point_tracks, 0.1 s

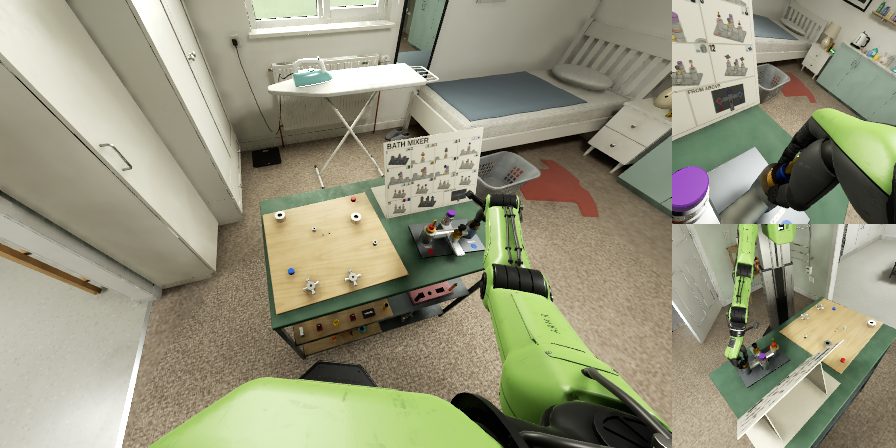R 512 -6 818, -7 52 85, 82 -46 34, 14, tips 15 25 125, 17 64 126, 7 45 69, -10 41 62. Base. Camera 734, 0 -60 -80
0: (497.9, 201.7, 0.716)
1: (472.4, 223.5, 0.812)
2: (478.1, 219.2, 0.824)
3: (0.015, 0.025, 0.125)
4: (0.017, 0.064, 0.126)
5: (0.007, 0.045, 0.069)
6: (-0.010, 0.041, 0.062)
base: (0.000, 0.000, 0.000)

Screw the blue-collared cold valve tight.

0: (498.0, 201.7, 0.715)
1: (472.1, 223.8, 0.811)
2: (478.5, 219.0, 0.824)
3: (0.015, 0.021, 0.124)
4: (0.016, 0.069, 0.126)
5: (0.007, 0.045, 0.068)
